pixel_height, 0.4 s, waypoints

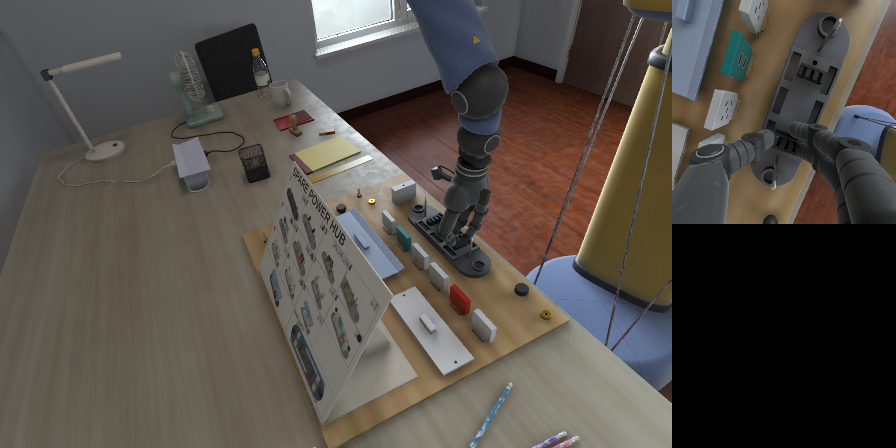R 197 644 670, -7 100 6, 75 1 66, 22, tips 0 -23 176, 15 15 176, -15 28 179. Camera 707, -9 65 76, 99 13 0

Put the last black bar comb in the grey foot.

R455235057501498499485t500510497i500500500m500487496
